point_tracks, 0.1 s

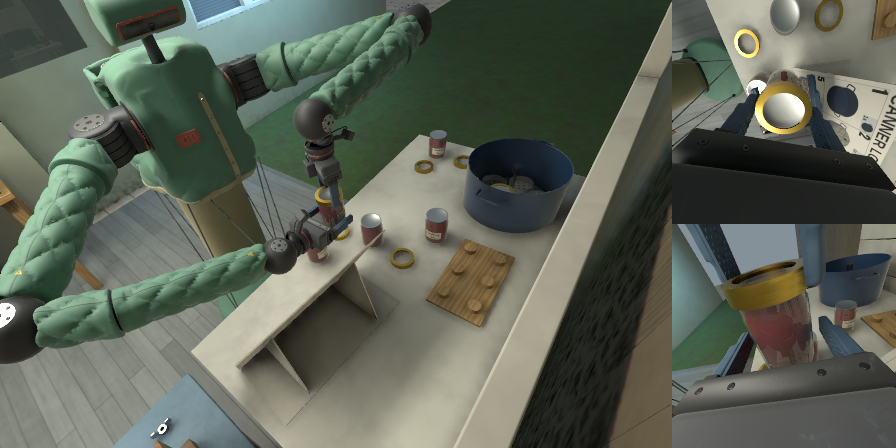R -5 -30 935, 63 -51 58, 77 36 -52, 92. L -17 -79 881, 15 70 70, 41 60 -69, 71. Base. Camera 1621, -14 -70 -70
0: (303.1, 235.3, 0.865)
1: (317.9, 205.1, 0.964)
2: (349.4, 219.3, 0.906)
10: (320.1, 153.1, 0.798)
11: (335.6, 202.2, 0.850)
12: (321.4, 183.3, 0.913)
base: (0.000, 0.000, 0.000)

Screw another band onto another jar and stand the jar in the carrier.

0: (303.1, 235.2, 0.865)
1: (321.6, 206.7, 0.957)
2: (345.2, 217.3, 0.913)
10: (320.0, 152.7, 0.797)
11: (334.6, 200.7, 0.852)
12: (322.0, 183.9, 0.908)
